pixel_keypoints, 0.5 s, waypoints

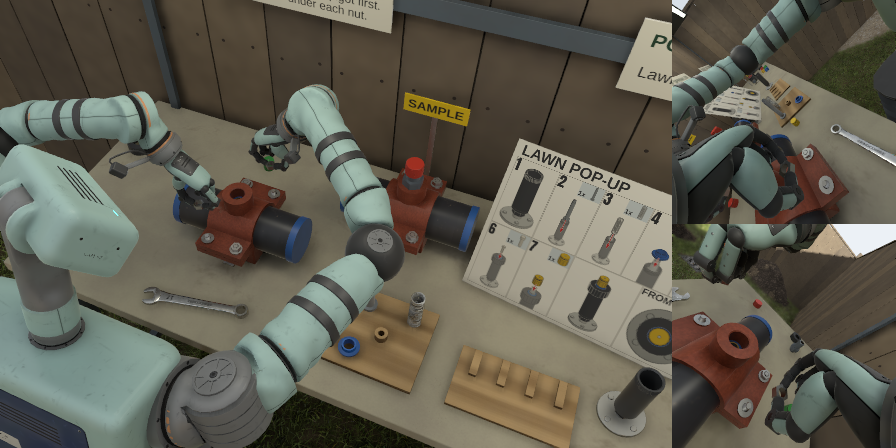R -128 -114 1215, 1 63 77, -88 -37 31, 6, tips 15 25 91, 16 50 92, 6 38 53. L -248 -33 1129, 1 63 77, -95 -25 21, 7, tips 16 -25 90, 16 -51 91, 6 -38 53. Base. Camera 1018, -1 -63 -77

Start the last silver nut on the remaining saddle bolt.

R429355512439425512431420510t501507497i500493496m500500500 L354414511362480510371484511t500494498i501508496m500500500 B500500500
